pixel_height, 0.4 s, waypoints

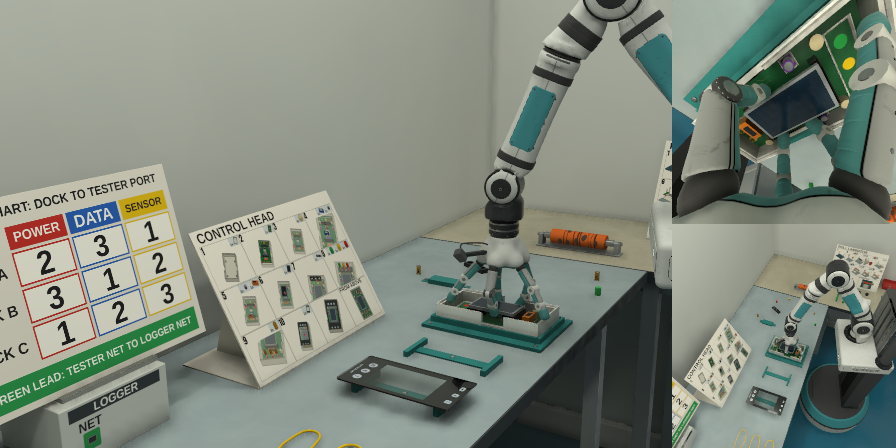R 330 569 1513, 1 100 -1, 59 1 81, 60, tips 0 -38 147, 102 -33 138, 22 30 147, -23 30 147, -103 -33 137. Base. Camera 616, -1 25 97, 100 3 0

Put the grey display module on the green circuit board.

R501304046501500500503t500498500i500500500m501501500r499501500l500500499
